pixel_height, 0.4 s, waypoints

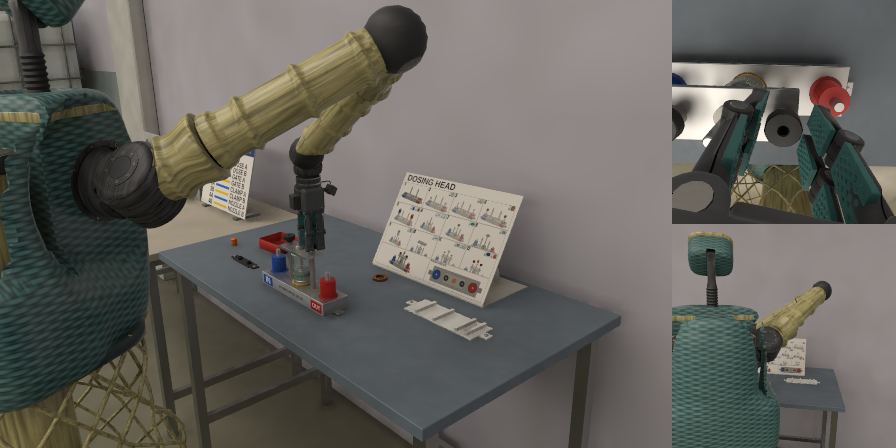R -82 500 1451, 0 100 -1, 38 -1 -93, 38. Base. Camera 668, -1 30 95, 100 4 0

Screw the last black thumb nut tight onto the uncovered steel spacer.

R310240168500402500500 B500500500
